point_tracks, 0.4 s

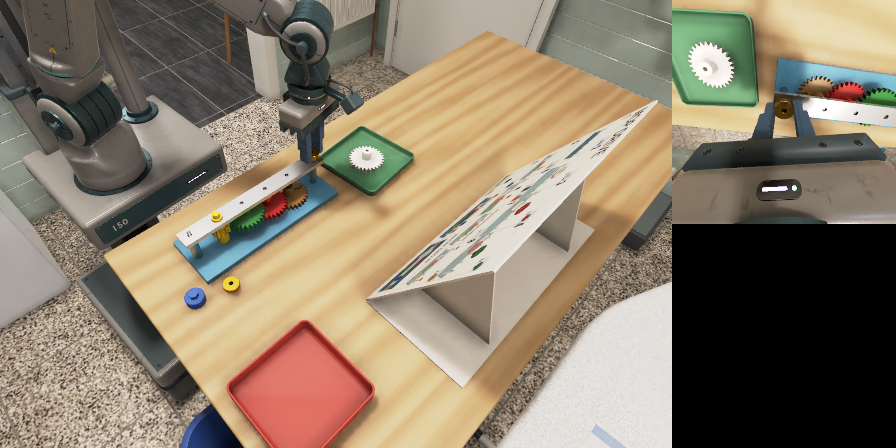R -45 -136 780, -2 62 78, -55 65 -53, 25. Base. Camera 617, 1 -63 -78
0: (308.5, 93.9, 0.687)
1: (317.5, 143.2, 0.792)
2: (303.3, 156.7, 0.768)
base: (0.000, 0.000, 0.000)

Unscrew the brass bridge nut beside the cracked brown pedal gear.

0: (308.0, 93.0, 0.685)
1: (313.1, 145.8, 0.785)
2: (308.0, 152.4, 0.773)
